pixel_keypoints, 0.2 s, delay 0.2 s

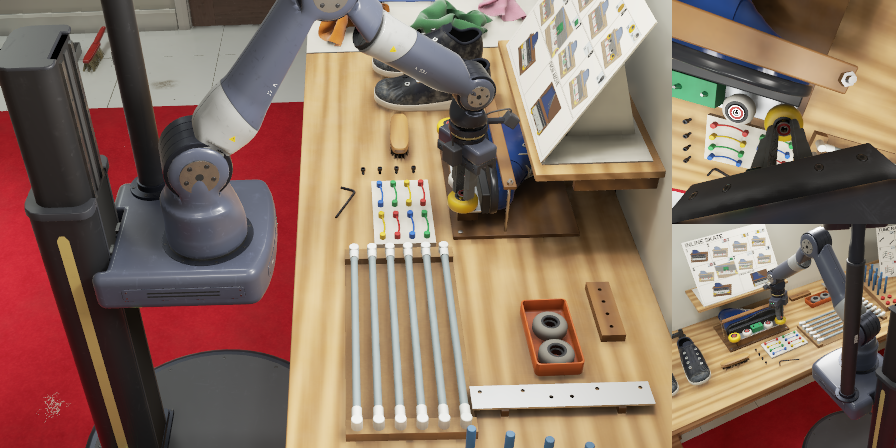R 239 -65 1733, 3 77 63, 56 51 -65, 20. Base. Camera 1144, -4 -77 -63

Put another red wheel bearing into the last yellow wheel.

R630370501621443499631455503 B500500500
